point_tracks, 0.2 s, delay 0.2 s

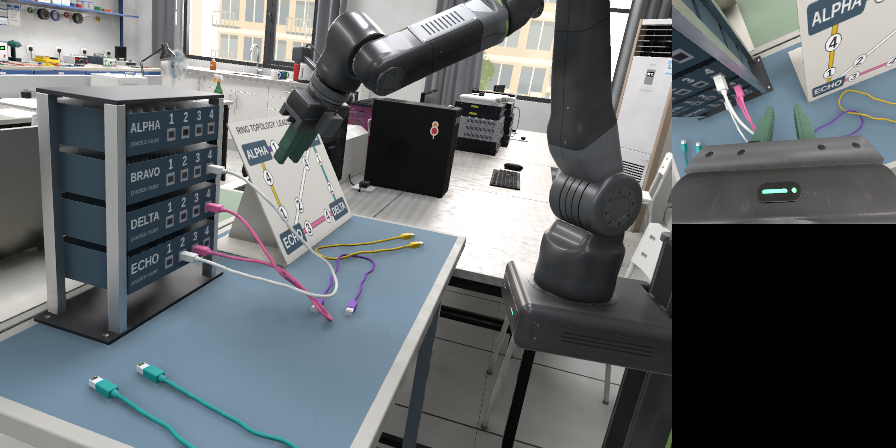R -82 -119 942, -51 69 51, 59 -14 79, 27. Camera 414, 11 -95 -29
0: (322.5, 97.5, 0.881)
1: (278.3, 154.5, 0.924)
2: (296.5, 153.3, 0.961)

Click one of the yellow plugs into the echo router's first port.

0: (345.4, 121.8, 0.961)
1: (312.6, 174.2, 1.023)
2: (334.2, 173.9, 1.048)
